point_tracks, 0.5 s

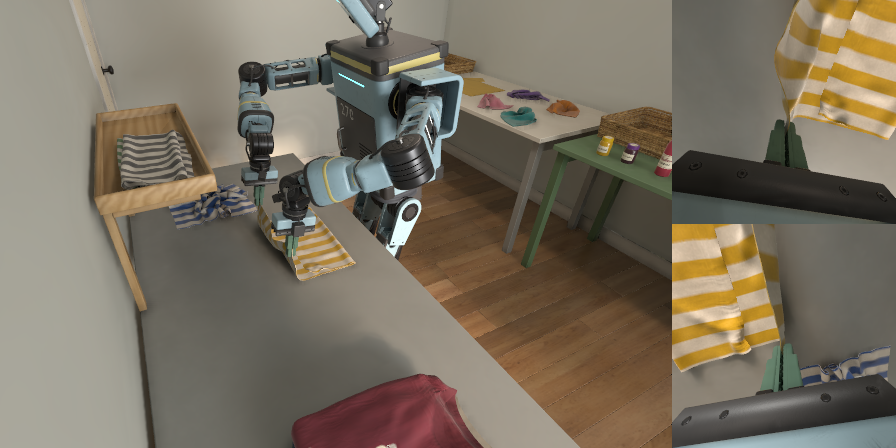R -266 -77 1375, -13 86 50, -88 13 -46, 2. L -129 78 1138, -14 85 50, 89 -12 44, 2. Base. Camera 1611, 0 -83 -56
0: (258.9, 168.2, 1.315)
1: (260.6, 200.2, 1.380)
2: (254.5, 200.8, 1.370)
10: (293.3, 213.9, 1.078)
11: (293.4, 249.8, 1.143)
12: (286.1, 251.0, 1.133)
base: (0.000, 0.000, 0.000)

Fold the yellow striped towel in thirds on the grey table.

0: (288.0, 164.4, 1.358)
1: (284.5, 196.2, 1.417)
2: (278.4, 196.1, 1.405)
10: (327.3, 208.7, 1.120)
11: (320.7, 244.4, 1.179)
12: (314.5, 244.7, 1.169)
